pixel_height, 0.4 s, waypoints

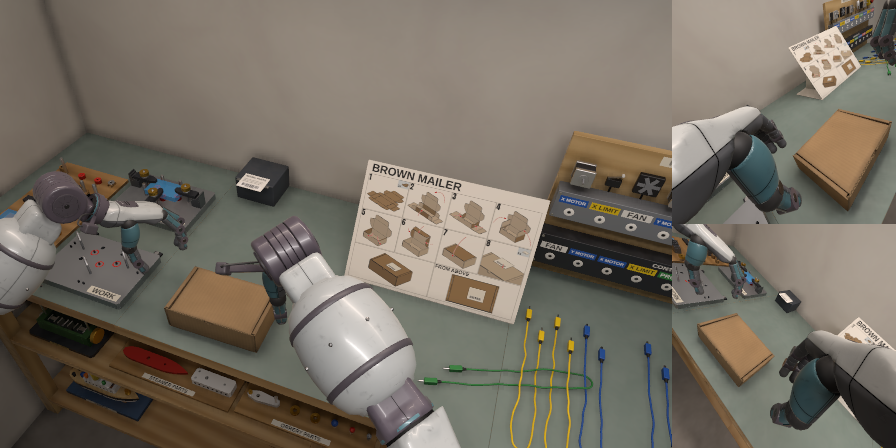R -78 801 650, 0 99 -10, -2 10 99, 48, tips 21 24 153, 30 92 155, 6 93 155. L -365 871 839, 23 97 -9, -70 10 -71, 76, tips 21 -10 153, 29 -106 155, 5 -106 154. Base. Camera 1009, 2 68 74, 100 -3 0

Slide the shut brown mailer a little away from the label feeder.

R281301208t500500500i500499500 L159263115492449504501t500500500i500501500m500500500 B500500500
